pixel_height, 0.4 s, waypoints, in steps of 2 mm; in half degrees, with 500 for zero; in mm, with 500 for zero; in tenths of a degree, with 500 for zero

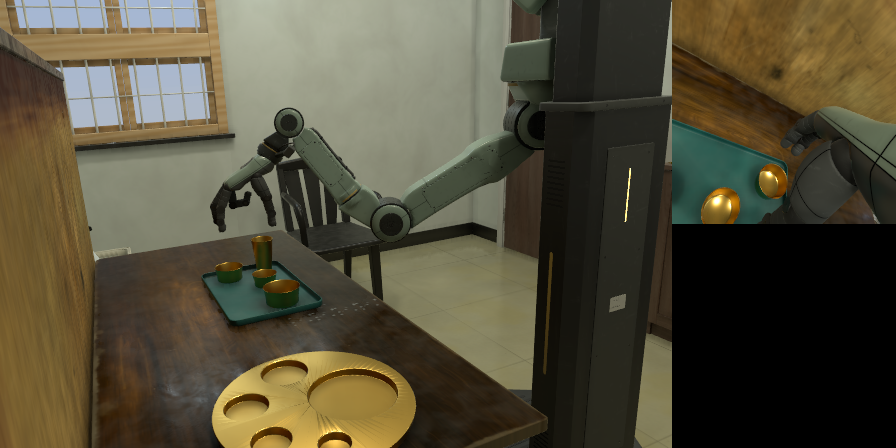R -234 305 1223, 0 100 0, -99 0 -16, 101, tips 19 -4 149, 31 116 150, 8 116 150, -13 48 80. Base. Camera 1185, -1 25 97, 100 5 0

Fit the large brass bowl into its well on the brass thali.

R246221440500500500501t500500500i500500500m500501500r500500499 B428500496
